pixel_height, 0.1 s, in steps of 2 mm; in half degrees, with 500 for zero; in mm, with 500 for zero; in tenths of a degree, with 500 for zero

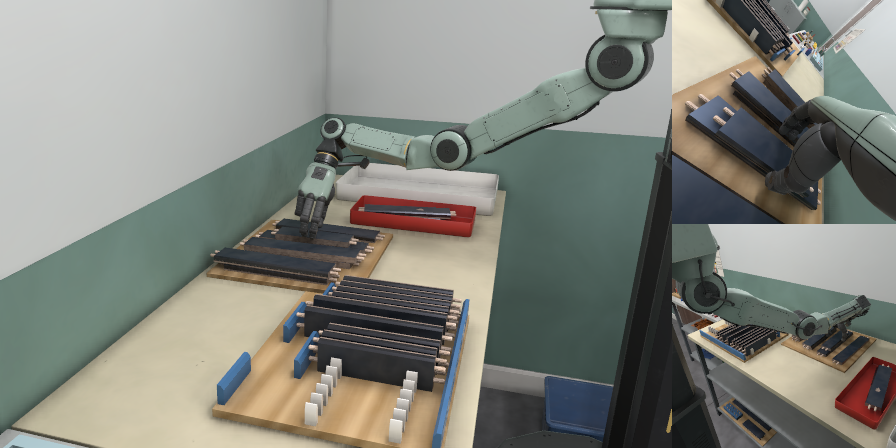R -44 559 1585, -16 99 1, -28 -3 -96, 71, tips 19 11 148, 31 101 150, 9 102 150, -13 48 80. Base. Camera 1443, 1 33 94, 100 -2 0

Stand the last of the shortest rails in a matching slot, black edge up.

R314230435500501500491t500505500i500495500m500495500r500500499 B500500500
